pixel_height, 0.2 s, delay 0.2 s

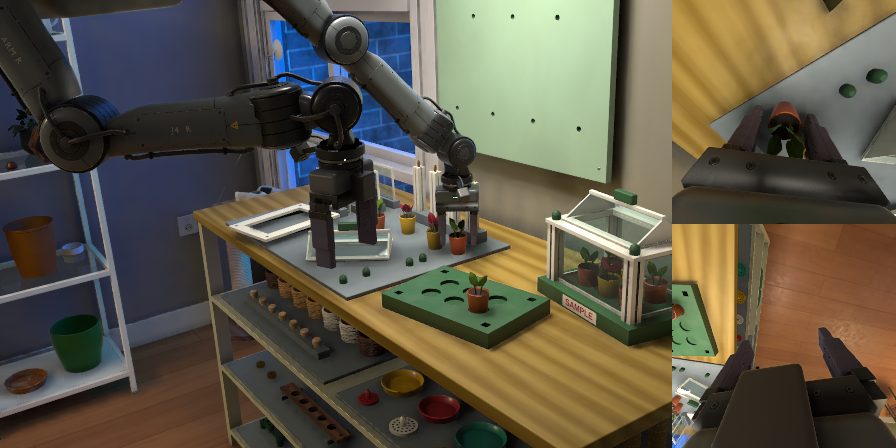R -12 379 1009, 0 100 0, -59 0 -81, 94. L 236 599 1595, 0 100 0, -98 0 18, 58. Base. Camera 643, -2 32 95, 100 7 0

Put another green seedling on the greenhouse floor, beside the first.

L457238045500500500478 B500500500
